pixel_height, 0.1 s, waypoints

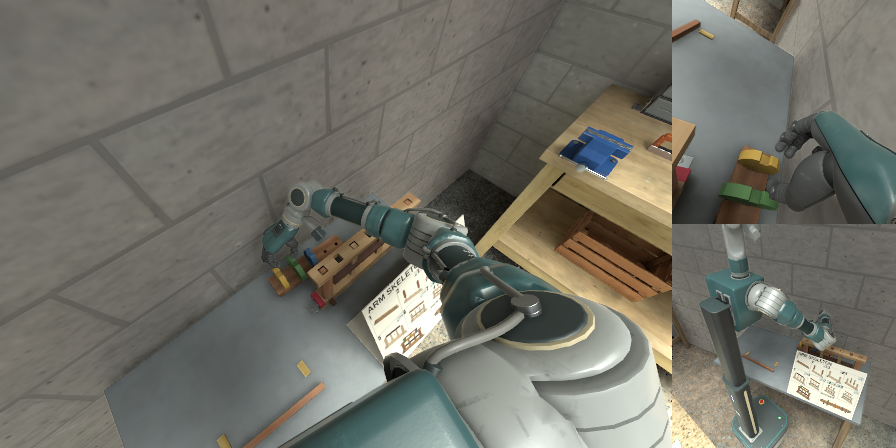R -151 711 356, 3 100 -6, -88 0 -48, 34, tips 15 22 124, 24 71 125, 6 71 125, -10 41 66, -21 39 59. Base. Head -27 56. Camera 866, 0 83 56, 100 0 0

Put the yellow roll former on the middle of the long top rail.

R277264138502486501501t500499500i500500500m500500500r500500500l500500499 B500500500 E499500
